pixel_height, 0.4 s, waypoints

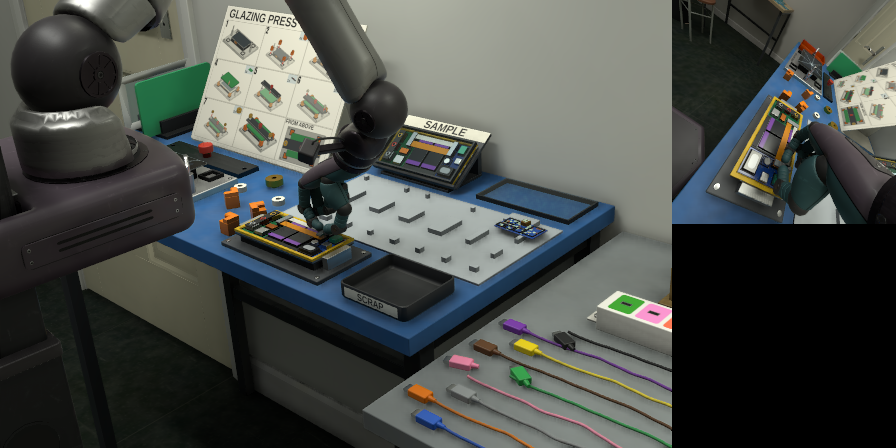R -64 586 1232, -2 100 -4, -65 2 76, 0, tips 18 36 107, 19 55 108, 7 44 64, -10 41 58, -22 41 52. Base. Camera 617, -3 42 91, 100 8 0

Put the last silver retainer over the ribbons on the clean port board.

R324235028499500502501t500503499i501496498m500500500r500500501l500500500
